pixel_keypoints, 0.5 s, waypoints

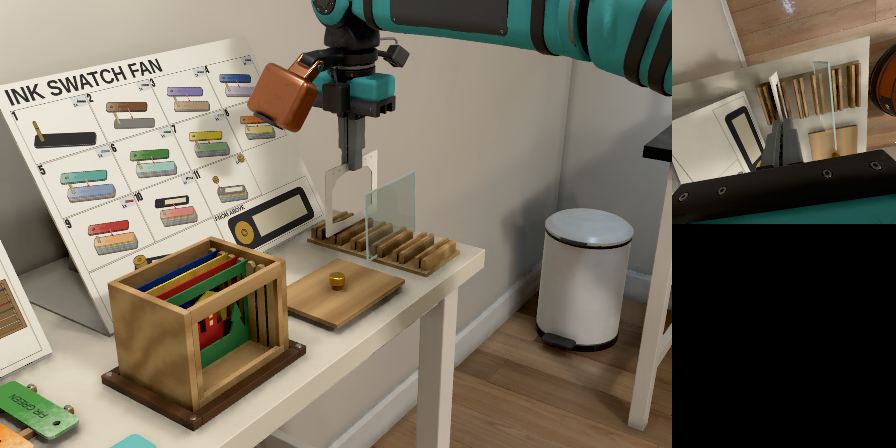R 22 -88 1067, 1 92 39, 80 22 -55, 1. Camera 1247, -1 -92 -38

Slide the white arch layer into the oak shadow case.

R502149423499290426509293427
